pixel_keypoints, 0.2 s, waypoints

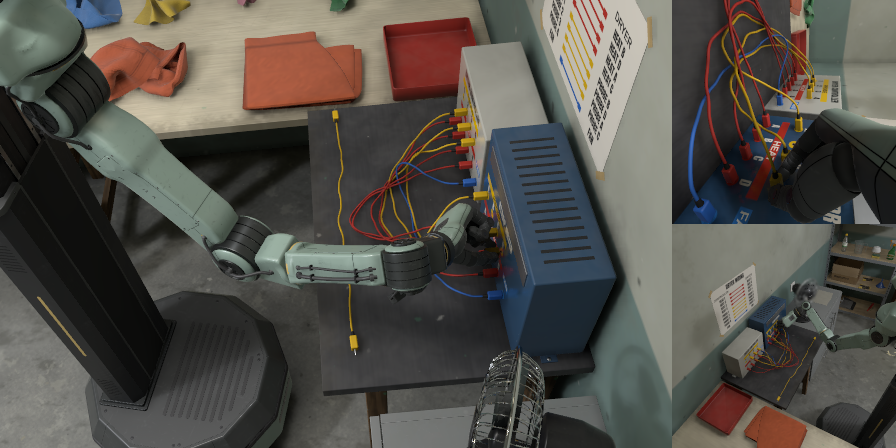R 285 48 1312, 82 31 48, -5 -80 60, 0, tips 21 43 148, 21 70 150, 8 54 76, -13 52 68. Base. Camera 1222, -7 -59 -80

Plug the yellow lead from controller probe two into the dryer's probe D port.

R608511502658544500657531500t502528489i506471487m500500500r500500500 B500500500
